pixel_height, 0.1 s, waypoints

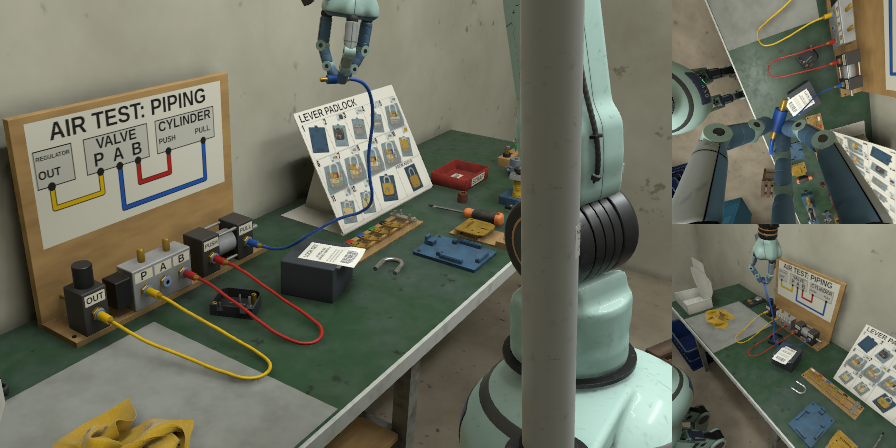R 12 229 1145, -12 99 -6, -12 4 99, 5, tips 0 -22 145, 6 1 147, -3 1 146. Base. Camera 676, 1 40 92, 100 -2 0

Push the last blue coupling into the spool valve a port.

R340073446501499500526t500526486i464481465m534482467 B500500500
